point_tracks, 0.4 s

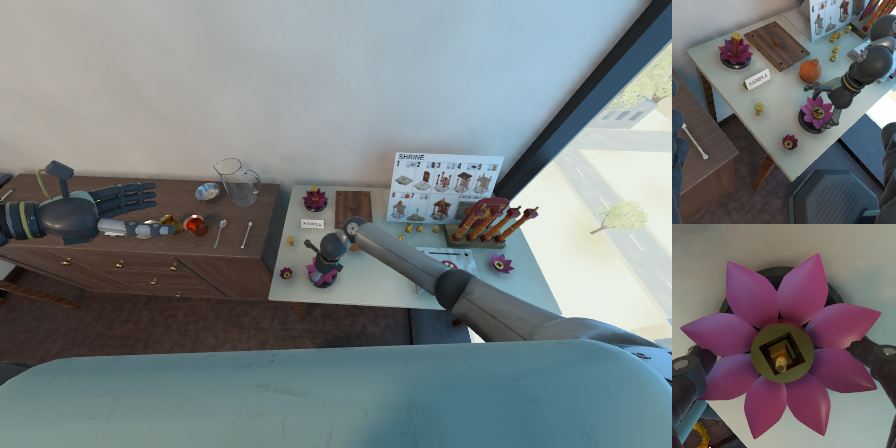R -50 169 835, -19 45 87, 54 -70 48, 87, tips 0 -55 145, 23 86 140, 0 49 147, -23 87 140. L -380 -28 471, 68 -14 72, 67 52 -53, 126, tips 0 76 145, 23 -74 147, 0 -74 147, -23 -74 147. Base. Camera 838, 0 -56 -83
0: (326.5, 258.0, 0.731)
1: (313.2, 279.9, 0.810)
2: (329.4, 257.3, 0.861)
3: (0.000, -0.055, 0.145)
4: (0.023, 0.086, 0.140)
5: (0.000, 0.049, 0.147)
6: (-0.023, 0.087, 0.140)
10: (66.4, 216.5, 0.384)
11: (163.7, 228.3, 0.433)
12: (146.6, 194.2, 0.510)
13: (0.000, 0.076, 0.145)
14: (0.023, -0.074, 0.147)
15: (0.000, -0.074, 0.147)
16: (-0.023, -0.074, 0.147)
base: (0.000, 0.000, 0.000)

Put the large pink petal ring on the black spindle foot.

0: (326.5, 258.5, 0.732)
1: (314.4, 278.7, 0.814)
2: (328.4, 259.1, 0.858)
3: (0.000, -0.051, 0.145)
5: (0.000, 0.043, 0.147)
6: (-0.023, 0.087, 0.141)
10: (66.4, 216.4, 0.385)
11: (163.7, 228.3, 0.433)
12: (146.5, 194.2, 0.510)
